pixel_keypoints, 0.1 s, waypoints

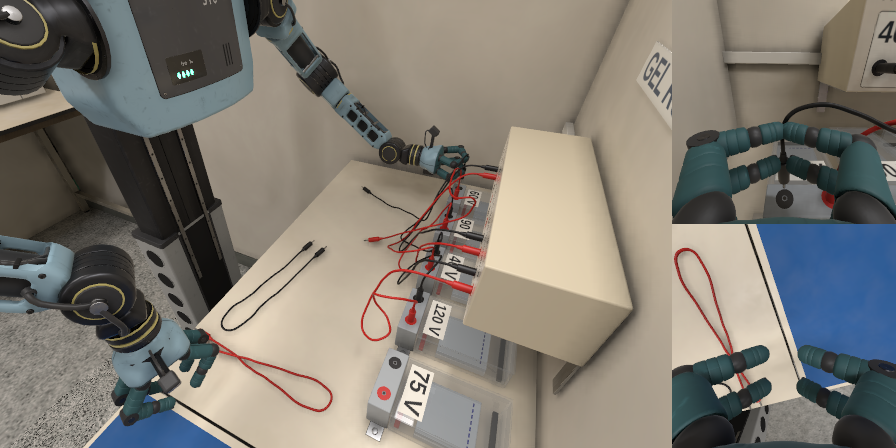R -226 244 488, 14 81 57, -69 49 -53, 23, tips 19 -20 109, 19 20 109, -19 20 109, -19 -20 109. L 364 -157 898, 90 26 -35, -44 57 -70, 0, tips 19 5 107, 19 -6 107, -19 -10 107, -19 10 107. Base. Camera 580, -2 -78 -63

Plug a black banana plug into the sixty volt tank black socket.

R307671499361728502330765498t500499499i500500500m500500500r500500500 L589399500632416497633409503t500485485i500522476m500521478r500479478 B500500500
